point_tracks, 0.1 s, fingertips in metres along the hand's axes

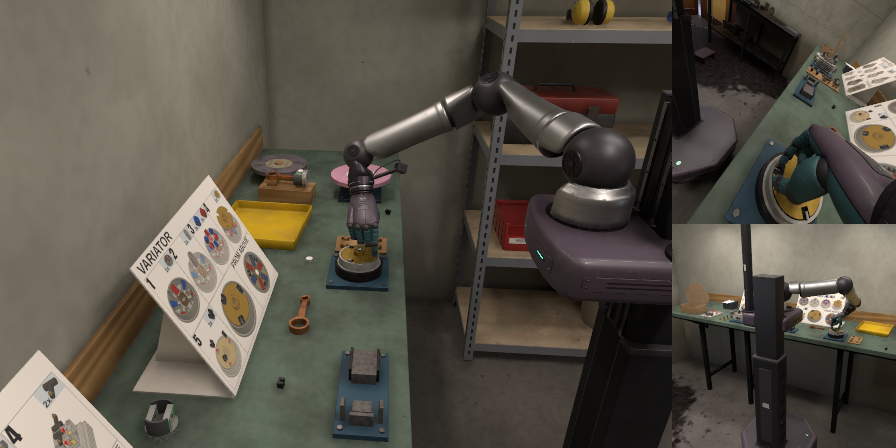R 95 61 1312, 16 89 43, -7 45 -89, 7, tips 14 32 124, 15 63 125, 6 45 62, -10 43 56, -22 42 51. Base. Camera 709, 0 -90 -44
0: (367.3, 203.7, 1.260)
1: (373.6, 245.1, 1.324)
2: (373.6, 250.4, 1.300)
3 thumb: (0.014, 0.032, 0.124)
4 index: (0.015, 0.063, 0.125)
5 middle: (0.006, 0.045, 0.062)
6 ring: (-0.010, 0.043, 0.056)
7 little: (-0.022, 0.042, 0.051)
base: (0.000, 0.000, 0.000)

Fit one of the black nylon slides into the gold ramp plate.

0: (367.3, 203.6, 1.260)
1: (373.6, 244.8, 1.325)
2: (373.6, 250.6, 1.299)
3 thumb: (0.015, 0.031, 0.124)
4 index: (0.015, 0.064, 0.125)
7 little: (-0.021, 0.042, 0.051)
